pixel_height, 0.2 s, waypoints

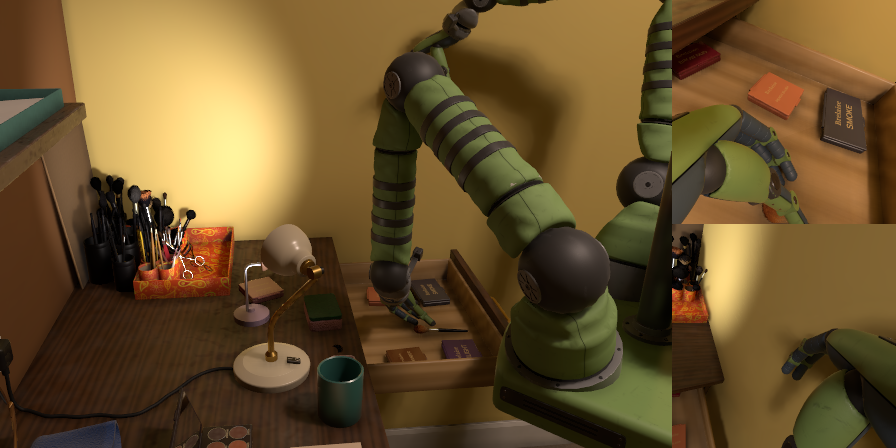R 212 270 1459, 0 100 0, -78 0 62, 118, tips 15 -28 141, 23 110 144, 6 110 144. L 200 735 1241, 65 73 22, 57 -28 -77, 32, tips 15 -17 147, 23 -65 144, 6 -64 144. Camera 765, 0 38 93, 100 -1 0

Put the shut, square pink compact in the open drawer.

R426095494500500500500 L419312045500500500514t500509499i500491499m500491500
